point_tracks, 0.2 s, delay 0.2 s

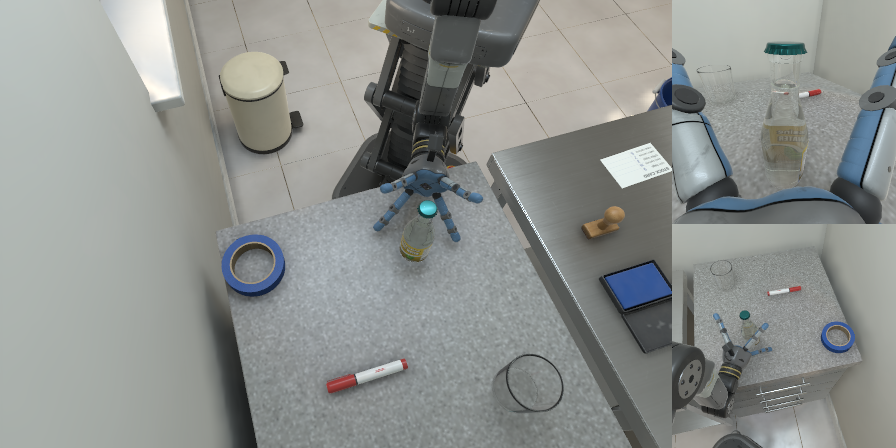R 146 0 755, -16 88 -44, -69 22 69, 126, tips 0 -103 101, 100 0 104, 0 103 102, -104 0 101. Camera 769, -2 -46 -89
0: (426.1, 164.3, 0.808)
1: (459.2, 212.7, 0.705)
2: (387.7, 231.7, 0.806)
3: (0.000, -0.103, 0.101)
4: (0.100, 0.000, 0.104)
5: (0.000, 0.103, 0.102)
6: (-0.104, 0.000, 0.101)

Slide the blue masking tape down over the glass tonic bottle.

0: (423.1, 158.5, 0.809)
1: (452.7, 207.3, 0.707)
2: (382.8, 224.7, 0.810)
3: (0.000, -0.105, 0.099)
4: (0.105, 0.000, 0.098)
5: (0.000, 0.105, 0.098)
6: (-0.105, 0.000, 0.099)
